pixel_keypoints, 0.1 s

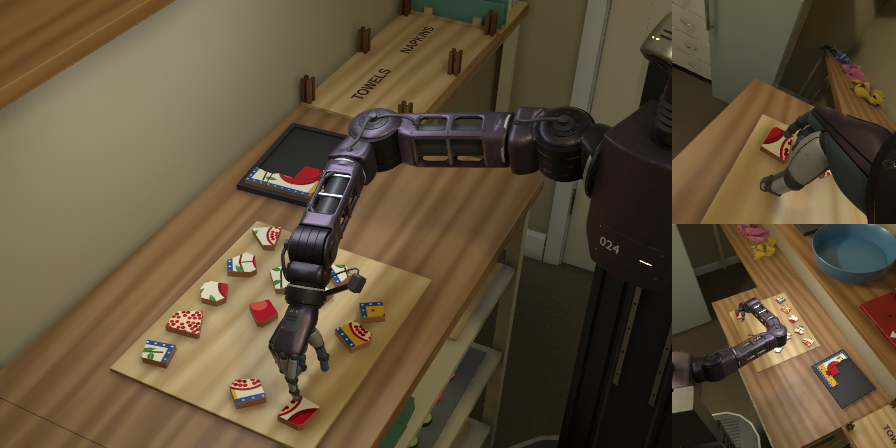R -39 238 1480, 24 86 45, -57 50 -65, 41, tips 12 2 104, 12 76 105, 6 36 62, -8 34 55, -18 33 50. Base. Camera 1138, 1 -80 -60

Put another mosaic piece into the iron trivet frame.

R453633500485713500462747500t500501500m500500500r500500500l500500499 B528508500
